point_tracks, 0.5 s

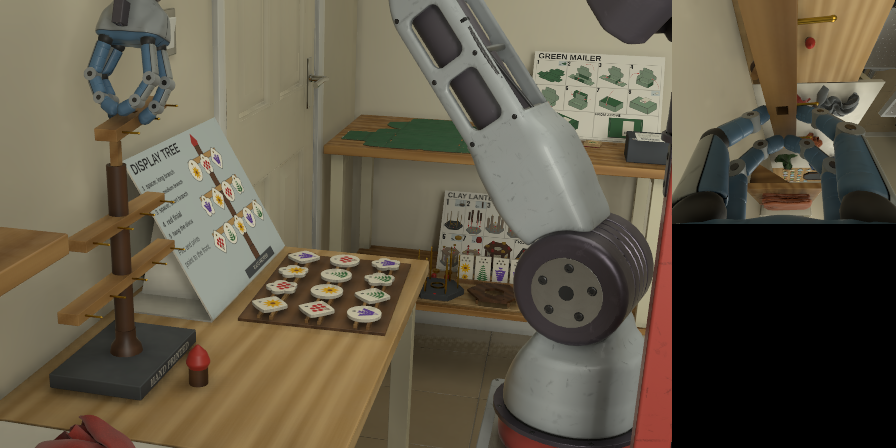R -279 -150 1194, -11 99 -3, 97 10 -22, 25, tips 19 -21 147, 18 20 146, -18 6 142, -18 -7 142. Base. Camera 614, 2 -95 -30
0: (134.4, 19.7, 1.198)
1: (108.3, 108.0, 1.199)
2: (139.5, 110.4, 1.189)
3: (0.019, -0.021, 0.147)
4: (0.018, 0.020, 0.146)
5: (-0.018, 0.006, 0.142)
6: (-0.018, -0.007, 0.142)
base: (0.000, 0.000, 0.000)

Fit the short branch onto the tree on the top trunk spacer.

0: (120.9, 34.3, 1.231)
1: (96.2, 119.0, 1.222)
2: (115.7, 120.9, 1.215)
3: (0.019, -0.009, 0.143)
4: (0.018, 0.003, 0.140)
5: (-0.018, 0.003, 0.141)
6: (-0.018, -0.004, 0.141)
